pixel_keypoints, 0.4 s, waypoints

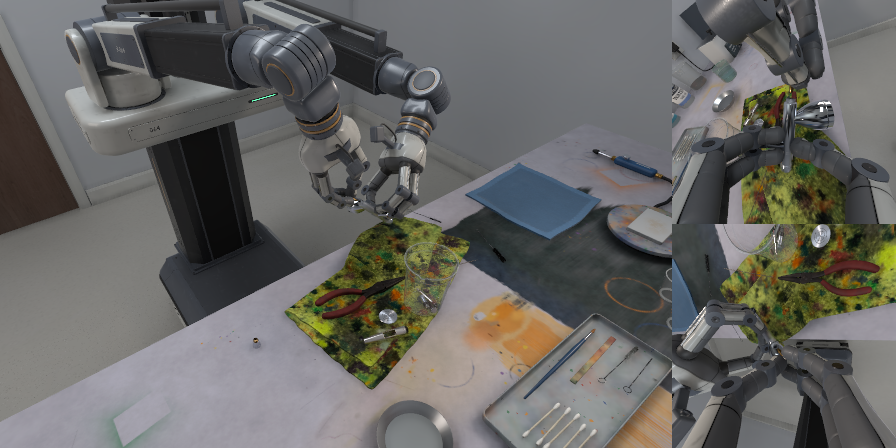R 18 -50 692, 25 56 79, -80 58 -16, 0, tips 0 -5 145, 12 6 147, -12 4 146. L 73 -13 724, -38 91 -16, -55 -9 83, 4, tips 0 14 130, 12 -7 131, -12 -7 131. Camera 543, -3 -78 -62

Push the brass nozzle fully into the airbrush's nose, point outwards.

R499373494517446500505458497t500504498i500496498m500498499 L567393500538486497545487503t500482488i500518484m500516490
